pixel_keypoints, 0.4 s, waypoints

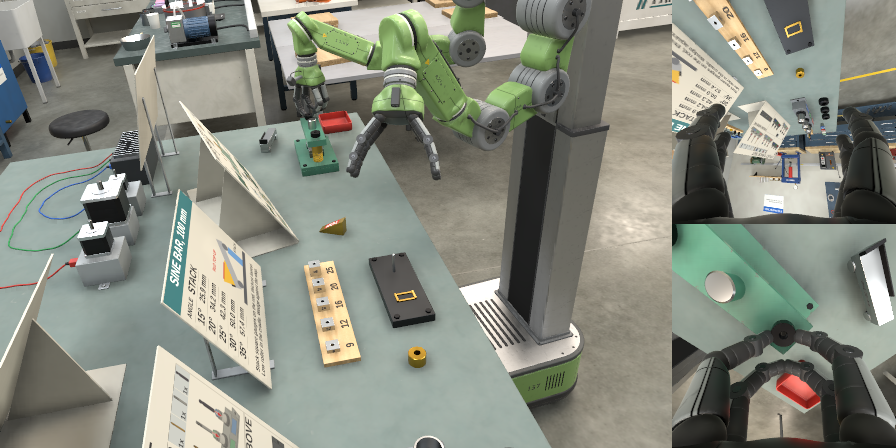R -71 -349 1706, 9 84 54, -80 -26 54, 19, tips 18 -18 145, 18 17 146, -18 5 140, -18 -4 140. L 104 -97 978, -8 99 -11, 97 5 -23, 126, tips 18 74 147, 18 -74 147, -18 -74 147, -18 74 147. Base. Camera 737, -8 -84 -54

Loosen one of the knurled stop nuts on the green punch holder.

R470274501478331505470331497t500540475i500448459m500463470r500538468 L561322500 B500500500
